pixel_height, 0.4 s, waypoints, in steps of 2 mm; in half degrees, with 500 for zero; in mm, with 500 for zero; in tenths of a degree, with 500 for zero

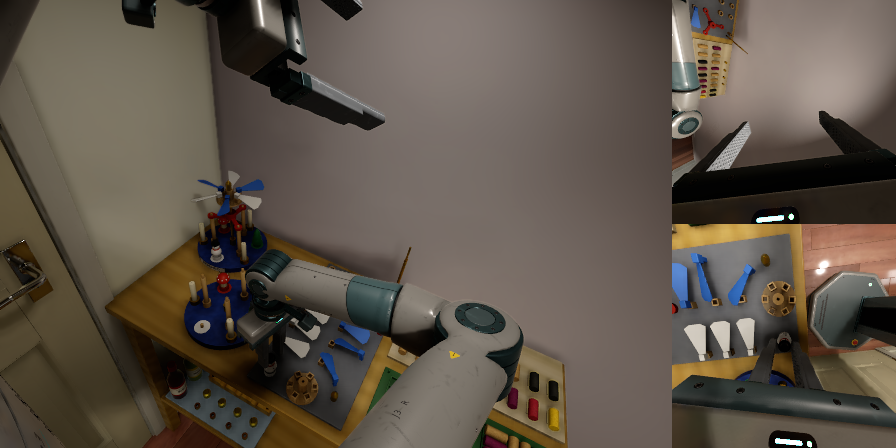R -53 730 421, 0 100 0, -66 0 -75, 29. L 38 106 416, 69 44 58, -24 -61 75, 128. Base. Camera 1610, 8 63 77, 99 -12 0

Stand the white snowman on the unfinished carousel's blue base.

R270354440500500500471 B500500500
